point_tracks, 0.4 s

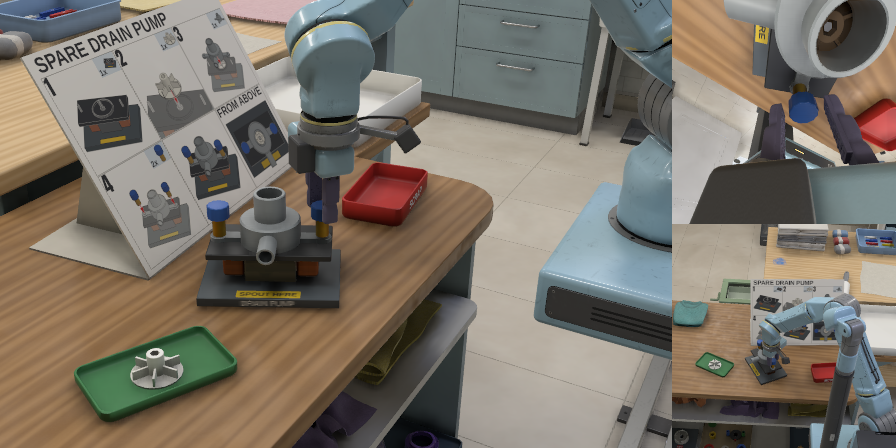R -9 -16 989, -1 89 46, -40 -42 82, 37. Camera 547, 1 -89 -46
0: (327.8, 111.7, 0.934)
1: (336.8, 219.8, 0.966)
2: (317.8, 199.7, 1.012)

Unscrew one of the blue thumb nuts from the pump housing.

0: (315.0, 112.3, 0.935)
1: (303.2, 219.6, 0.968)
2: (326.4, 200.4, 1.013)
